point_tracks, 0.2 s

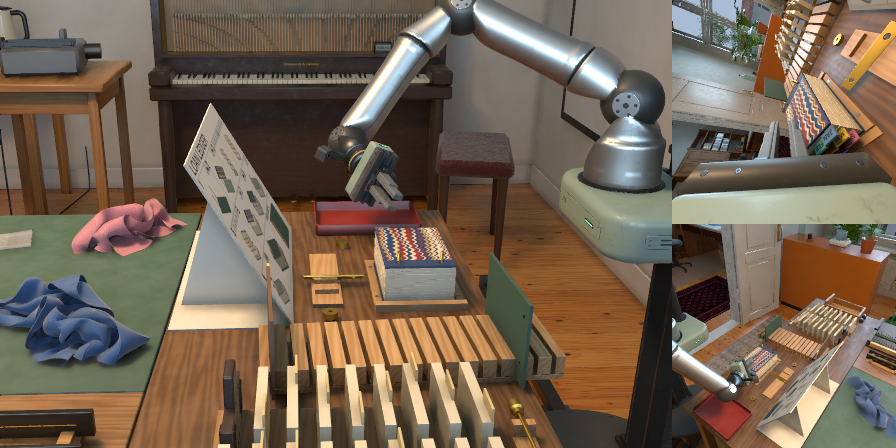R 101 -43 1381, 35 53 -77, -44 82 36, 13. Base. Camera 575, 1 -94 -35
0: (365.7, 167.0, 1.474)
1: (395.7, 191.2, 1.375)
2: (387.0, 206.7, 1.387)
base: (0.000, 0.000, 0.000)

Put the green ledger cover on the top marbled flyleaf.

0: (377.0, 165.2, 1.445)
1: (408.1, 192.6, 1.349)
2: (396.5, 207.1, 1.359)
